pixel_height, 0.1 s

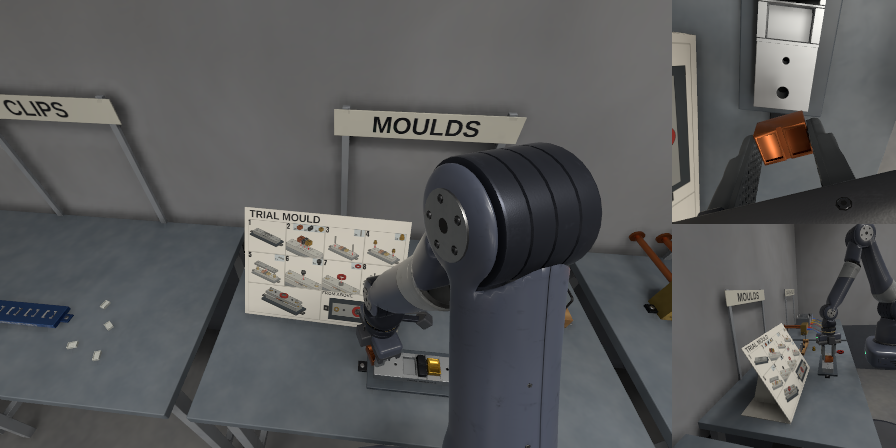R 88 694 315, -1 100 0, 30 0 -96, 39. Base. Camera 796, 0 69 72, 100 0 0

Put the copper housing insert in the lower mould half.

R398353095500526499490 B500500500
